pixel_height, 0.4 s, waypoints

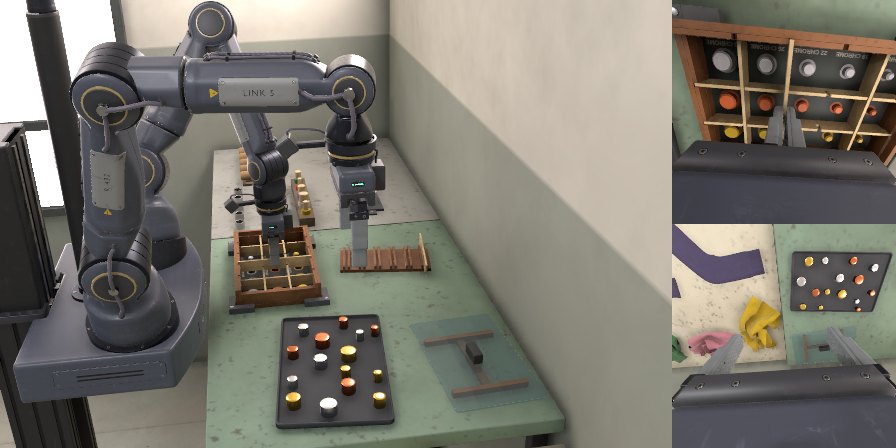R 10 476 955, 0 100 0, -13 0 99, 110. L -161 787 1486, 0 100 0, -13 0 99, 3. Base. Camera 840, -1 43 90, 100 3 0

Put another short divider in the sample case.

R352237364 L274262043500500500497 B500500500
